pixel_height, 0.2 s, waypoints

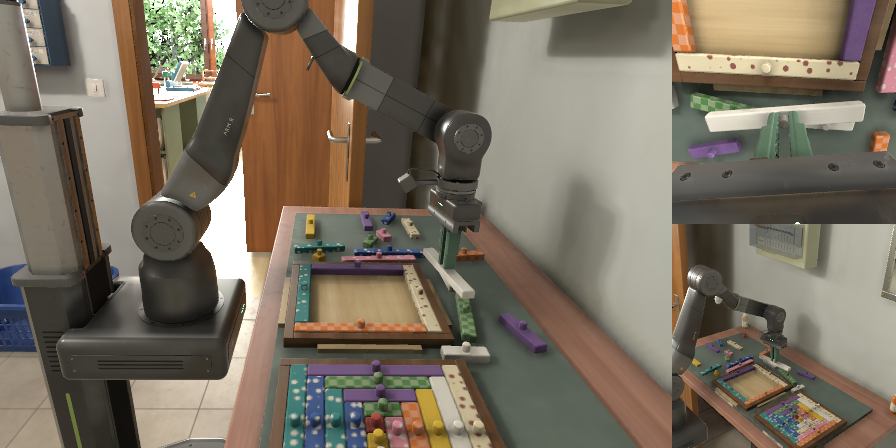R 213 335 705, 1 100 -3, -17 3 99, 10. Base. Camera 427, 1 36 93, 100 -4 0

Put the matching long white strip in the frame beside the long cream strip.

R425263090499507501498 B500500500
